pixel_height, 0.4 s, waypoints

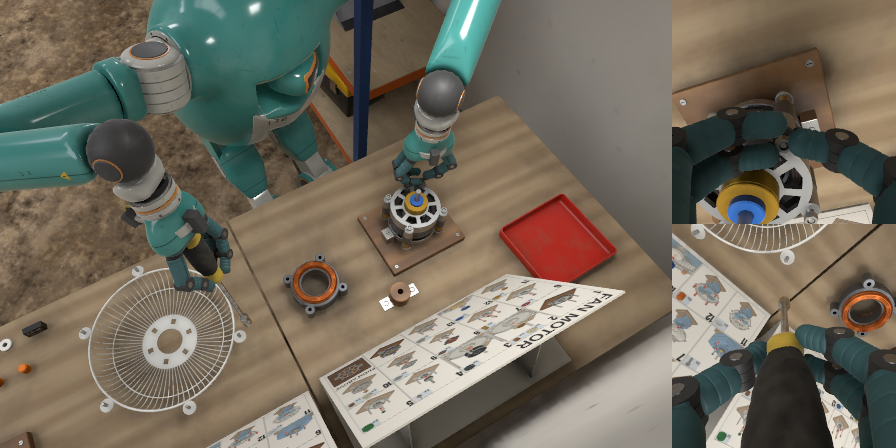R -200 669 275, 23 94 -26, 27 19 94, 15, tips 0 -17 145, 12 15 146, -12 16 146. L 144 822 535, -1 100 -1, 99 1 15, 3, tips 0 11 129, 12 -7 130, -12 -10 131. Base. Camera 930, -2 88 47, 100 3 0

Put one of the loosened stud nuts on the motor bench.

R211273261500500500486t500521490i500484493m500483493 L421174122500499500498t500497499i500501500m500505498 B499500500
